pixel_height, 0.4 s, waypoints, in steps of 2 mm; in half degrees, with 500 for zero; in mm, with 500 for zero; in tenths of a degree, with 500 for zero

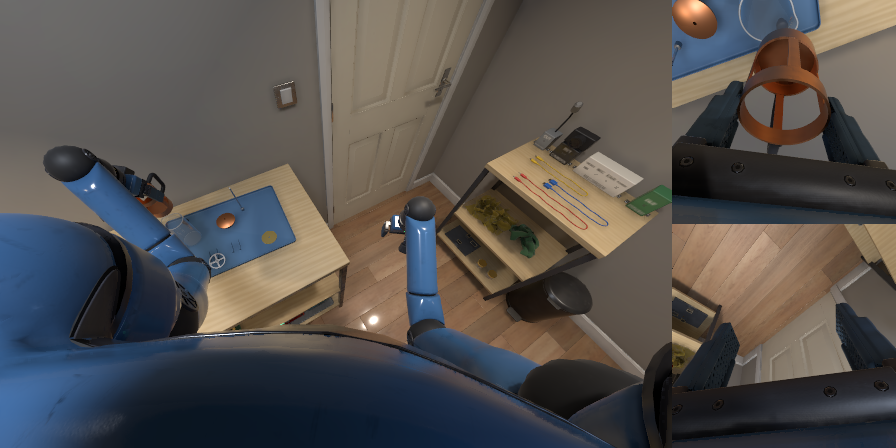R 224 714 386, 0 98 20, -100 -2 9, 94. L -579 535 422, -18 91 37, -98 -20 1, 75. Base. Camera 1686, 0 86 51, 100 0 0

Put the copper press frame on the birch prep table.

R397233486 L110219547480524491490 B500500500
